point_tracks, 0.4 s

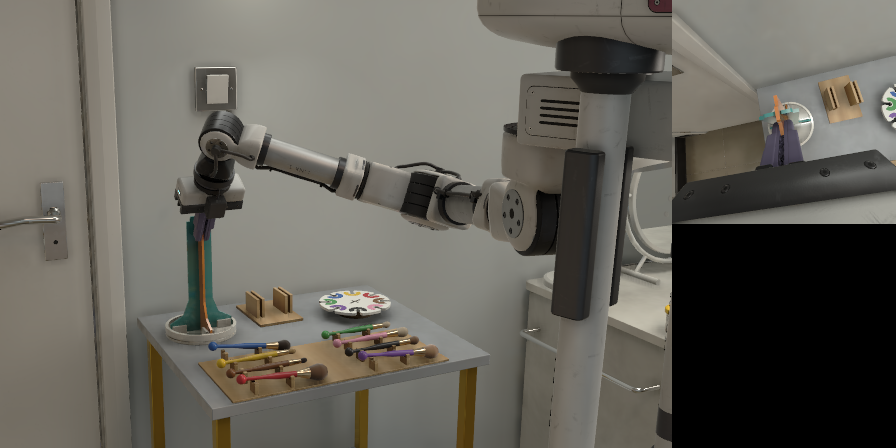R -243 16 1568, -24 72 65, 89 -9 44, 3. Camera 1377, 1 -97 -23
0: (211.0, 182.2, 1.490)
1: (194.8, 232.4, 1.563)
2: (207.2, 231.1, 1.573)

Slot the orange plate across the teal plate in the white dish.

0: (210.8, 182.7, 1.491)
1: (191.7, 233.1, 1.562)
2: (209.9, 231.3, 1.577)
